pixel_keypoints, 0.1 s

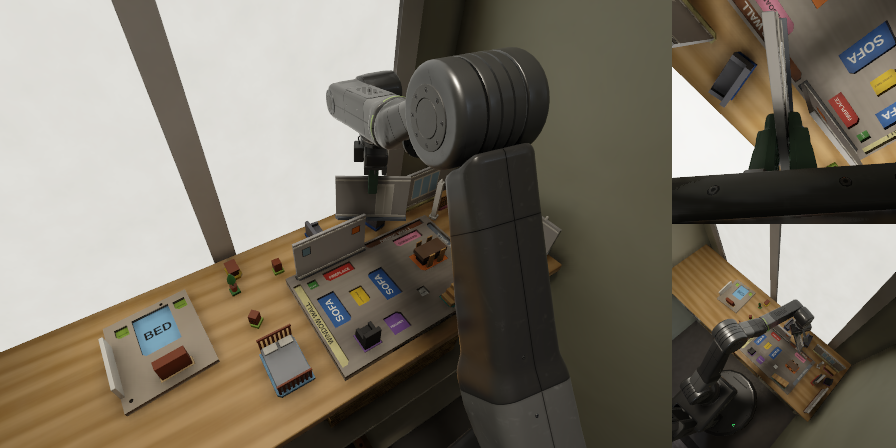R 85 -88 847, 2 71 70, -4 70 -71, 8. Base. Camera 731, -2 -71 -70

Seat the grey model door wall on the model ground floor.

R564378507559440503557448510 B500500500
